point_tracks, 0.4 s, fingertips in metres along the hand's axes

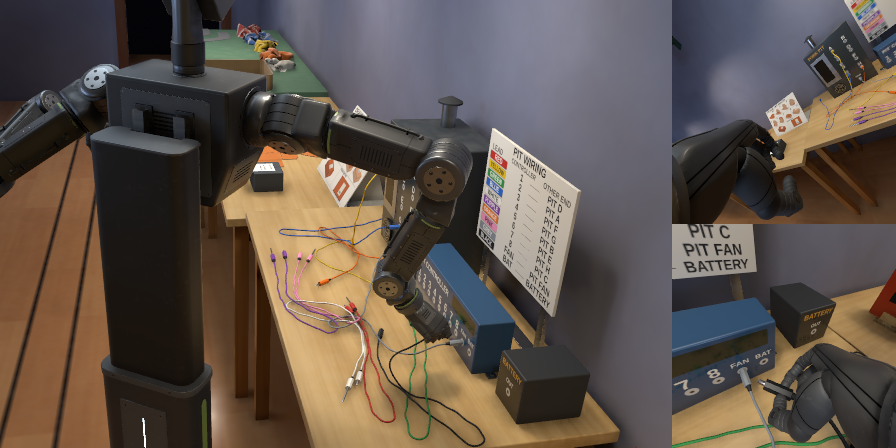R 222 244 1637, 15 54 83, 77 46 -44, 3, tips 15 27 90, 15 47 92, 6 38 52, -8 36 47, -18 35 42. L -587 -191 1884, 19 77 61, -69 55 -47, 13, tips 14 -21 90, 14 -57 92, 5 -36 62, -8 -34 55, -18 -33 50. Base. Camera 994, 5 -91 -42
0: (431.8, 308.0, 1.537)
1: (429.5, 329.1, 1.642)
2: (437.9, 334.4, 1.632)
3 thumb: (0.015, 0.027, 0.090)
4 index: (0.015, 0.047, 0.092)
5 middle: (0.006, 0.038, 0.052)
6 ring: (-0.008, 0.036, 0.047)
7 little: (-0.018, 0.035, 0.042)
10: (89.6, 109.0, 1.810)
11: (102.6, 152.2, 1.876)
12: (113.3, 145.9, 1.892)
13 thumb: (0.014, -0.021, 0.090)
14 index: (0.014, -0.057, 0.092)
15 middle: (0.005, -0.036, 0.062)
16 ring: (-0.008, -0.034, 0.055)
17 little: (-0.018, -0.033, 0.050)
base: (0.000, 0.000, 0.000)

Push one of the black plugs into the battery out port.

0: (456.9, 333.5, 1.466)
1: (461.2, 360.9, 1.559)
2: (467.7, 366.8, 1.546)
3 thumb: (0.016, 0.039, 0.085)
4 index: (0.017, 0.037, 0.085)
5 middle: (0.006, 0.038, 0.053)
6 ring: (-0.008, 0.037, 0.047)
7 little: (-0.018, 0.035, 0.043)
10: (89.6, 109.0, 1.810)
11: (102.7, 152.2, 1.876)
12: (113.3, 145.9, 1.892)
13 thumb: (0.014, -0.022, 0.090)
17 little: (-0.017, -0.033, 0.050)
